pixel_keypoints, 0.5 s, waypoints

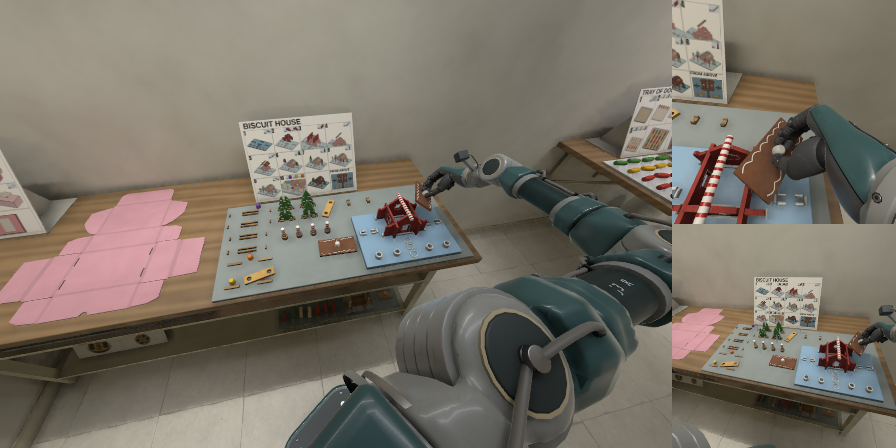R 308 -108 752, -49 54 68, 8 -75 65, 11, tips 15 33 124, 23 59 126, 6 59 125, -10 42 59, -22 40 53. Base. Head -43 49. Camera 631, 0 -66 -75

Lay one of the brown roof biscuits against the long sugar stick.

R622422500590463485587457473t500506499i499497499m500497499r500500500l500500500 B500500500 E500500
